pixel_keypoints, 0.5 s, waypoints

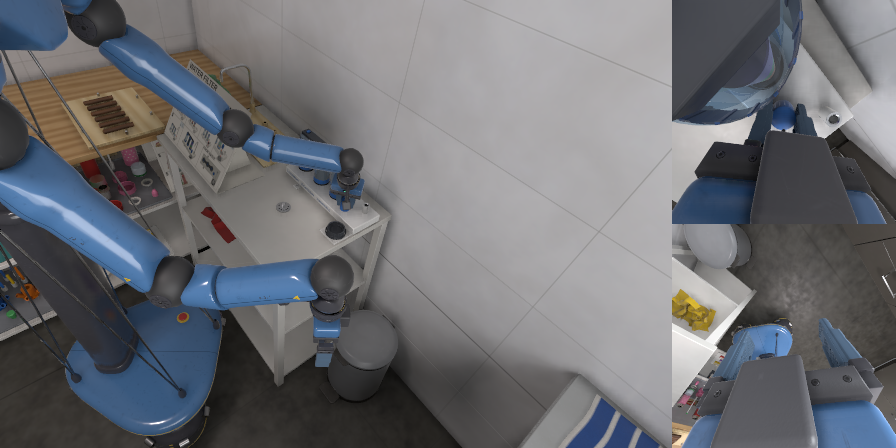R -30 245 837, -11 69 72, 4 73 -69, 94. L 32 -73 1287, -3 44 90, 97 24 -9, 32. Base. Camera 931, 11 -69 -72

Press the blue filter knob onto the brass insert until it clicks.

R490625501 L510440505514471505502467504 B500500500
